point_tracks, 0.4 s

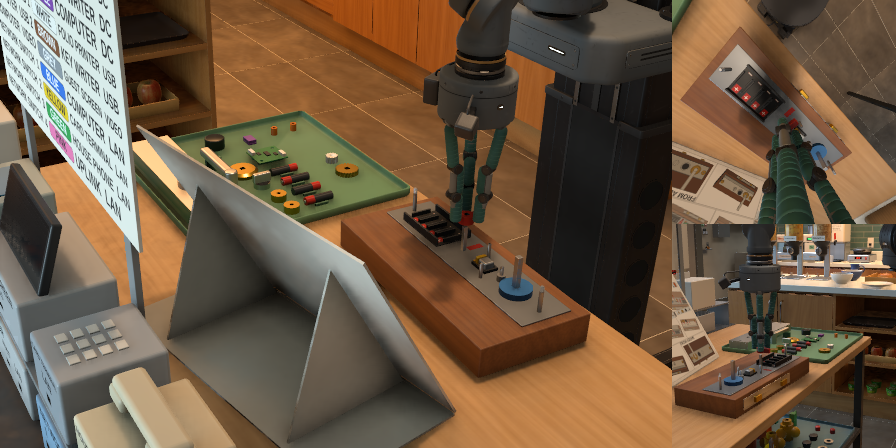R 179 -20 1337, -2 88 48, 89 -21 41, 20. Camera 1567, 1 -87 -49
0: (473.5, 127.4, 1.279)
1: (453.9, 211.4, 1.329)
2: (478.2, 205.5, 1.345)

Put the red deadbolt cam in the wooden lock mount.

0: (471.9, 135.2, 1.283)
1: (455.6, 218.0, 1.334)
2: (473.6, 213.3, 1.347)
